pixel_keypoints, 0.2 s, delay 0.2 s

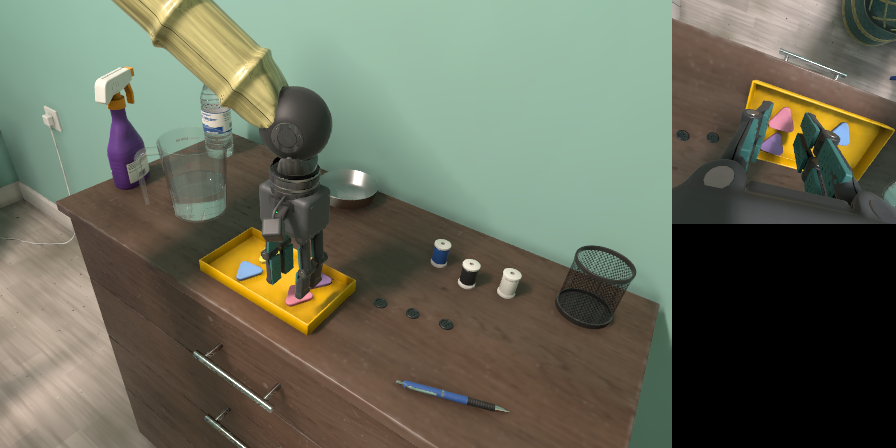R -61 71 693, -6 82 57, -83 -36 43, 39. Camera 520, 5 -82 -57

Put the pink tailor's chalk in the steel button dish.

R460472510480589505440560512
